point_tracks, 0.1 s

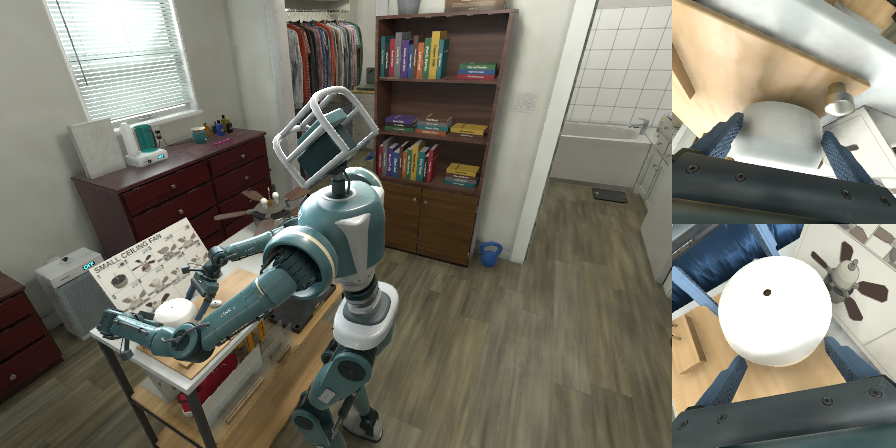R -508 300 1244, -45 89 5, -64 -37 67, 102. L -574 349 1158, 22 37 90, -95 -13 28, 102. Base. Camera 906, -4 -87 -49
0: (206.7, 277.6, 1.238)
1: (198.6, 316.7, 1.203)
2: (185.9, 298.6, 1.285)
10: (134.9, 324.7, 1.050)
11: (146.8, 324.5, 1.176)
12: (176.7, 332.7, 1.141)
base: (0.000, 0.000, 0.000)

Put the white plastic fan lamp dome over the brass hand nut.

0: (203.6, 270.6, 1.216)
1: (194.5, 310.2, 1.180)
2: (182.1, 292.3, 1.262)
10: (133.5, 315.4, 1.039)
11: (146.5, 315.6, 1.165)
12: (176.1, 323.6, 1.130)
